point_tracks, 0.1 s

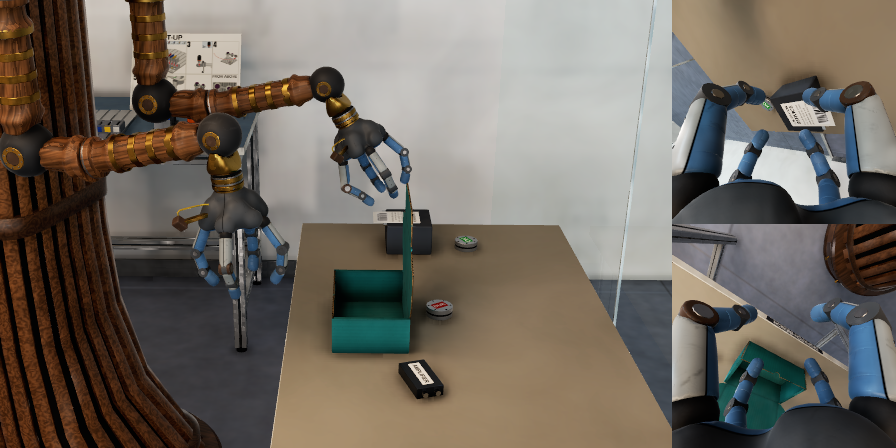R -177 100 1775, 12 93 36, 19 -38 91, 102, tips 0 -61 179, 61 0 179, 0 61 179, -61 0 179. L 118 -85 2178, 49 82 28, -83 54 -12, 76, tips 0 48 179, 48 0 179, 0 -48 179, -47 0 179. Base. Camera 1702, 0 -93 -37
0: (233.0, 217.0, 1.732)
1: (233.9, 288.9, 1.719)
2: (251.4, 261.8, 1.830)
3: (0.000, -0.061, 0.179)
4: (0.061, 0.000, 0.179)
5: (0.000, 0.061, 0.179)
6: (-0.061, 0.000, 0.179)
10: (360.2, 144.1, 2.144)
11: (368.1, 198.1, 2.172)
12: (401.7, 176.4, 2.183)
13: (0.000, 0.048, 0.179)
14: (0.048, 0.000, 0.179)
15: (0.000, -0.048, 0.179)
16: (-0.047, 0.000, 0.179)
base: (0.000, 0.000, 0.000)

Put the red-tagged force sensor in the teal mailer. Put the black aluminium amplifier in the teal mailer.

0: (230.2, 223.4, 1.707)
1: (241.1, 295.0, 1.683)
2: (245.3, 272.4, 1.800)
10: (382.3, 139.3, 2.129)
11: (380.4, 195.3, 2.136)
12: (417.0, 180.8, 2.160)
16: (-0.048, 0.000, 0.179)
